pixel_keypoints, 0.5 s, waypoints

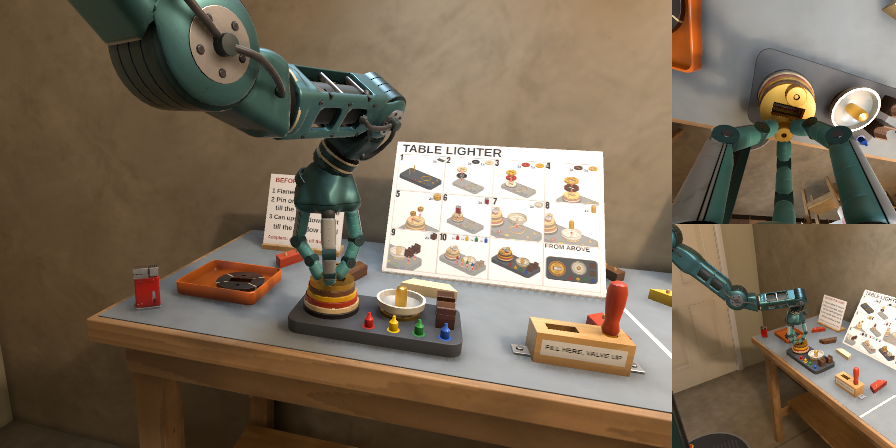R -10 70 609, 2 98 20, 88 8 -46, 17, tips 0 -17 151, 14 8 151, -15 8 152. Base. Camera 300, 4 -97 -24

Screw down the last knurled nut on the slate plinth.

R496449506492567504491573497t500508496i488493493m513493493 B500500500
